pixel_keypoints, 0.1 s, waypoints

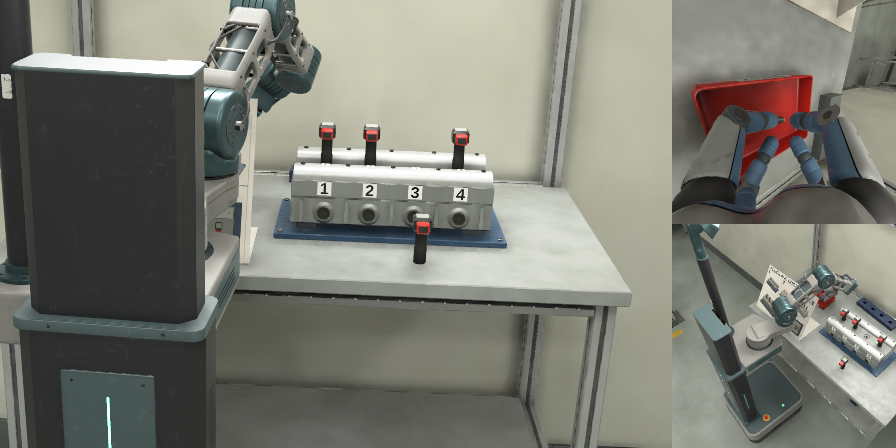R -298 -113 2072, -67 70 23, -55 -68 49, 30, tips 0 -25 157, 24 0 157, 0 24 158, -24 0 157. Base. Camera 660, 4 -94 -33

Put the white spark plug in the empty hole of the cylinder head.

R394355500363430499350404501t500500500i501500500m500501499r500500500
